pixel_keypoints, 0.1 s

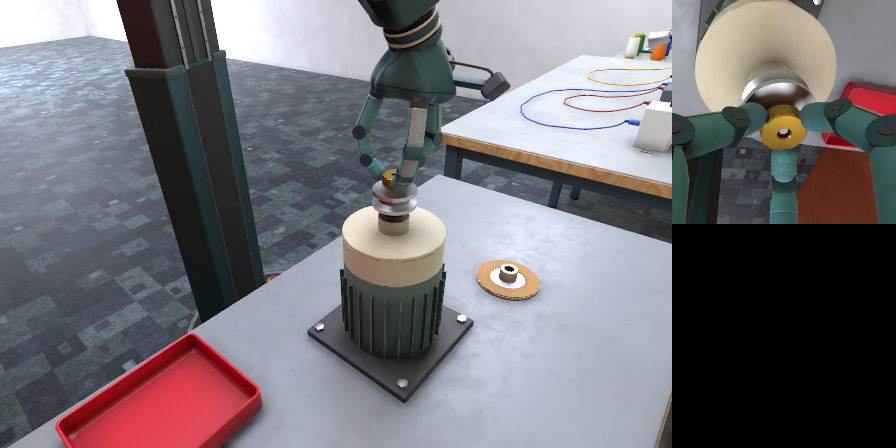R 75 -64 527, -12 90 42, -81 16 -56, 26, tips 0 -22 151, 18 11 151, -18 11 151. Base. Camera 1224, -5 -85 -53

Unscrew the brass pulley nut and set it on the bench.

R568271512561419499554427498t500508497i490494495m512493494 B500500500
